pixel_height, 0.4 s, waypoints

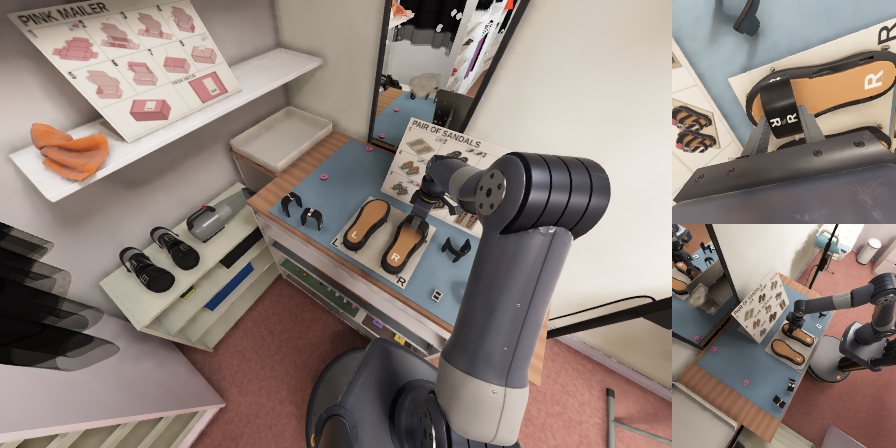R 277 608 460, 0 100 0, -59 0 -80, 41. Base. Camera 707, 0 81 59, 100 0 0

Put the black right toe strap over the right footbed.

R416221096501500499515 B500500500
